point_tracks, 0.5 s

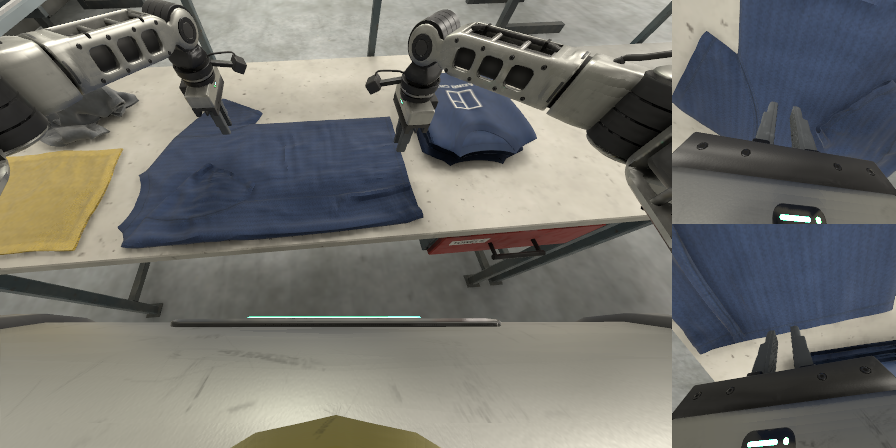R 155 -197 542, 0 46 89, -9 -88 46, 20. L -282 -252 571, -1 41 91, 9 91 -41, 19. Base. Head 0 62. Camera 1257, 0 -47 -88
0: (414.8, 93.0, 0.435)
1: (401.0, 147.5, 0.533)
2: (397.4, 135.7, 0.551)
10: (199.0, 77.2, 0.462)
11: (223.7, 130.1, 0.563)
12: (225.4, 118.8, 0.579)
base: (0.000, 0.000, 0.000)
head: (-0.001, 1.082)

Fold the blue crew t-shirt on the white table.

10: (199.2, 77.2, 0.462)
11: (223.8, 130.1, 0.563)
12: (225.5, 118.8, 0.579)
base: (0.118, 0.000, -0.005)
